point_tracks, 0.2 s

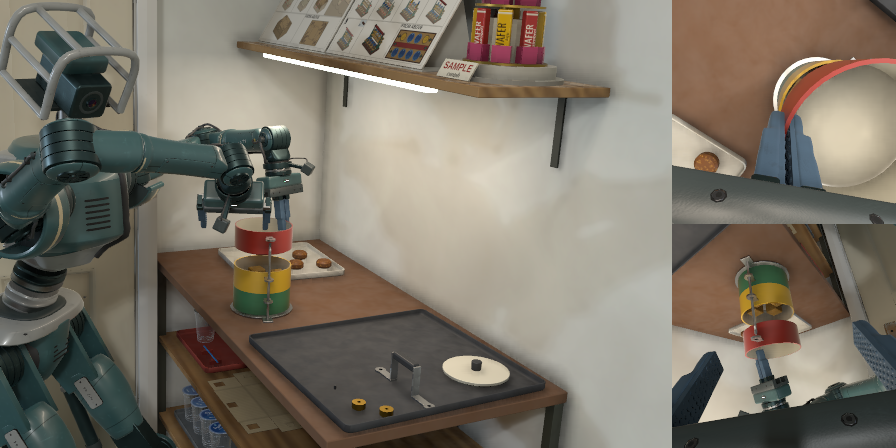R -201 -4 1677, -9 49 87, -100 -3 -9, 110. L -126 3 2035, 9 99 12, -66 15 -74, 2. Base. Camera 725, 5 -97 -26
0: (233.0, 189.4, 1.573)
1: (266.6, 222.0, 1.683)
2: (200.6, 220.0, 1.671)
10: (277.6, 174.5, 2.020)
11: (279.5, 224.8, 2.027)
12: (285.9, 223.4, 2.043)
base: (0.000, 0.000, 0.000)

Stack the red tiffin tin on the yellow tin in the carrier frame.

0: (233.0, 189.4, 1.573)
1: (266.5, 222.0, 1.683)
2: (200.6, 220.0, 1.671)
10: (278.2, 176.7, 2.020)
11: (280.2, 227.0, 2.027)
12: (286.1, 225.7, 2.042)
